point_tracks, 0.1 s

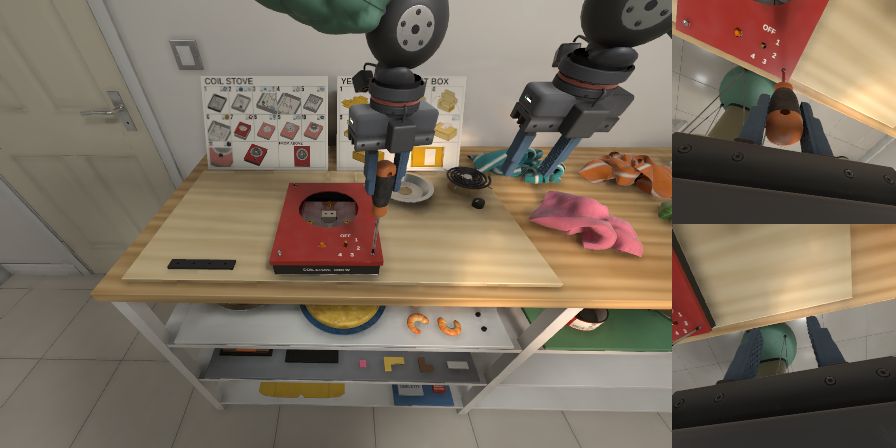R 305 -90 424, 1 65 76, 100 1 -1, 50. L 76 -64 432, 0 74 67, 98 -14 15, 33. Base. Camera 477, 0 -75 -66
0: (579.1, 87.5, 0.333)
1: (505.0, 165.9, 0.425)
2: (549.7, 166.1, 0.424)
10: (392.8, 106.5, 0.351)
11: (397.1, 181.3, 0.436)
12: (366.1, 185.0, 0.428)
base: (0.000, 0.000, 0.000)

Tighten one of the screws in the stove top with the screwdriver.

0: (579.6, 87.8, 0.333)
1: (505.3, 166.2, 0.424)
2: (550.1, 166.3, 0.423)
10: (391.7, 107.1, 0.351)
11: (394.8, 185.5, 0.428)
12: (368.5, 181.2, 0.437)
